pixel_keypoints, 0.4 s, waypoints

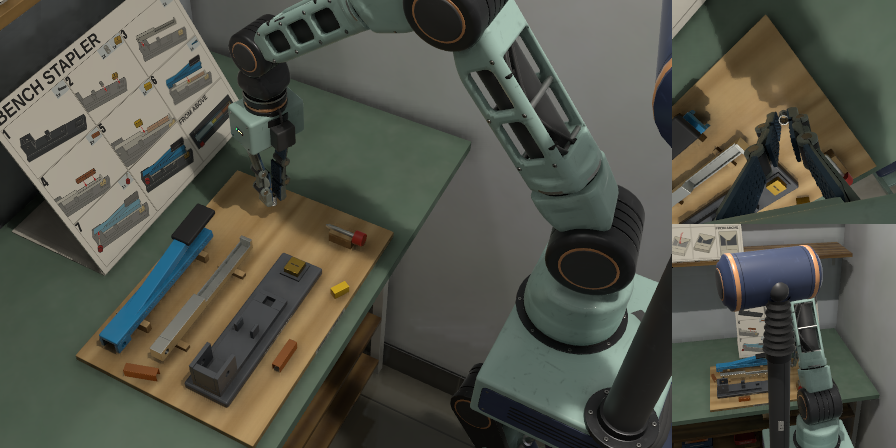R -102 -54 1376, 0 67 74, 79 -45 41, 12. Camera 1909, 0 -67 -74

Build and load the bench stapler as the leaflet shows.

R427453418425538427438535420
